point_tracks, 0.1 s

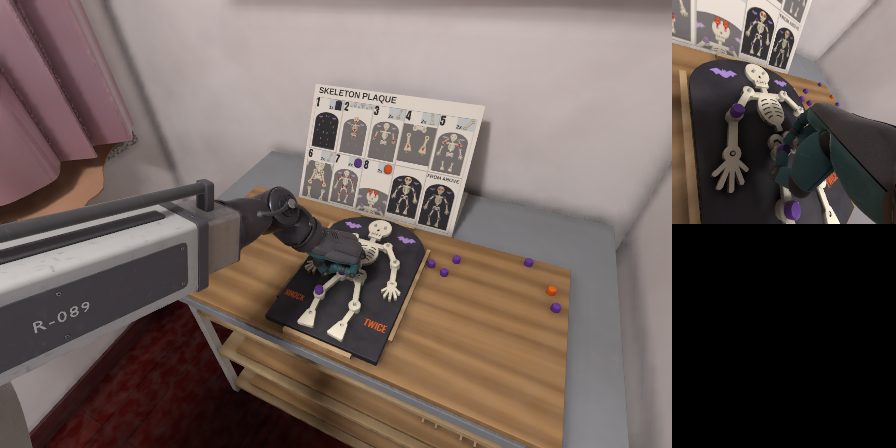R 12 98 759, 6 76 65, 97 -21 15, 0, tips 18 34 104, 19 61 104, 6 33 76, -8 29 69, -17 31 61. Base. Camera 1382, -6 -75 -66
0: (337.6, 227.2, 0.681)
1: (336.1, 272.2, 0.757)
2: (345.6, 270.0, 0.760)
3: (0.018, 0.034, 0.104)
4: (0.019, 0.061, 0.104)
5: (0.006, 0.033, 0.076)
6: (-0.008, 0.029, 0.069)
7: (-0.017, 0.031, 0.061)
base: (0.000, 0.000, 0.000)

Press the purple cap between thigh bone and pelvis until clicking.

0: (339.5, 223.0, 0.674)
1: (337.8, 268.9, 0.751)
2: (347.5, 266.5, 0.754)
3: (0.017, 0.034, 0.103)
4: (0.019, 0.060, 0.105)
5: (0.006, 0.032, 0.076)
6: (-0.008, 0.029, 0.070)
